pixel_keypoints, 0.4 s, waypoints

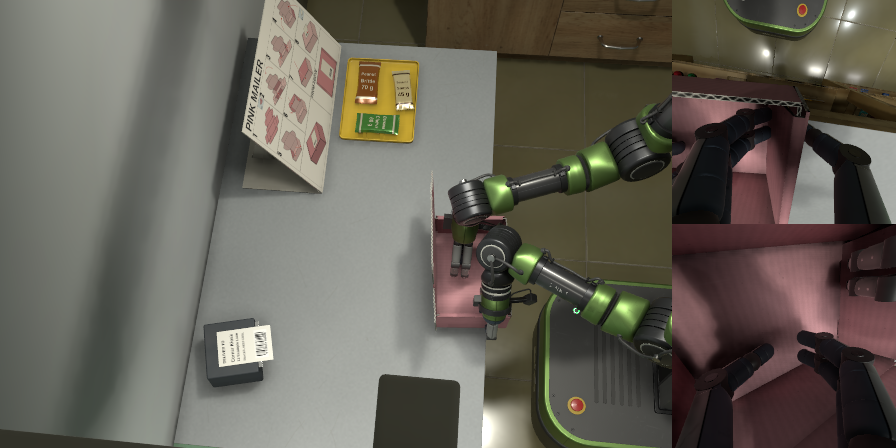R 274 90 1933, -1 79 62, -14 61 -78, 25, tips 0 -20 144, 12 23 147, -12 22 147. L 327 204 1871, 6 41 91, -4 91 -41, 20, tips 0 17 144, 12 -20 146, -12 -20 145. Base. Camera 1831, -6 -42 -91

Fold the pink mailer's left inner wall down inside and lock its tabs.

R628502508624550512623581501t500472505i500500501m500501499 L656615496650649498650636494t500480492i500518495m500517495 B500500500
